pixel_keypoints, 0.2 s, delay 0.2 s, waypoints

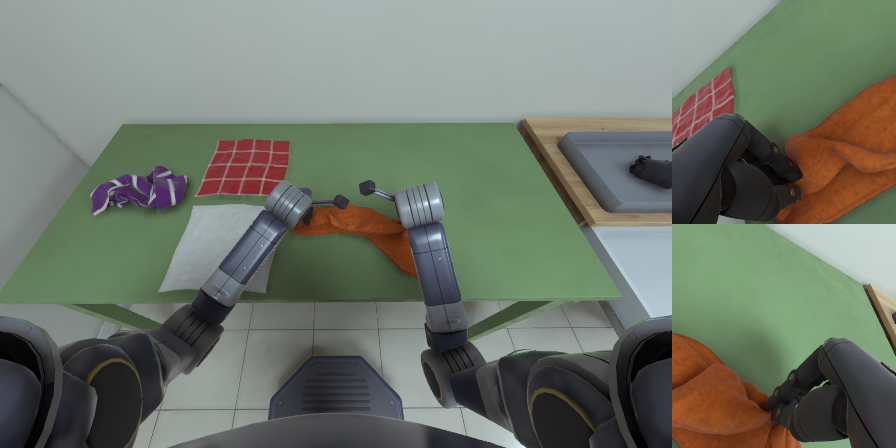R 175 -6 659, 0 55 83, 47 -74 49, 0, tips 13 43 124, 22 48 125, 5 53 126, -12 47 122, -28 49 109. L -81 -16 717, 0 56 83, 7 83 -56, 0, tips 15 -38 125, 22 -52 126, 4 -50 125, -13 -47 122, -28 -49 110. Base. Head 0 56. Camera 1411, 0 -56 -83

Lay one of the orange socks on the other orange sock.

R587489495572533496575525495t506533482i496482491m500488495r500500500l500500500 L465446500470494500470485500t505463481i497521490m501509495l500500500 B500500500
